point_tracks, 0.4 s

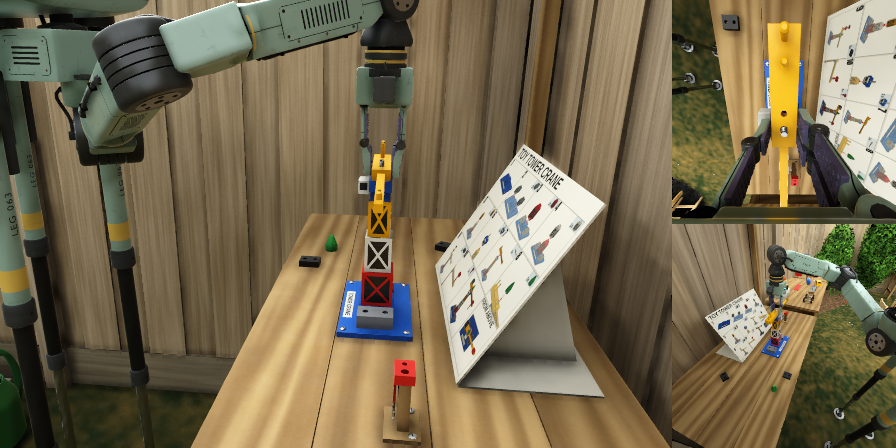R 73 -97 849, -1 95 31, 99 4 -9, 31. Base. Camera 1173, 1 -95 -31
0: (383.7, 85.1, 0.812)
1: (364.9, 162.0, 0.852)
2: (396.7, 163.0, 0.847)
base: (0.000, 0.000, 0.000)

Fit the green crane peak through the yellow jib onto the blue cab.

0: (383.7, 85.1, 0.812)
1: (361.5, 162.0, 0.852)
2: (400.2, 163.1, 0.847)
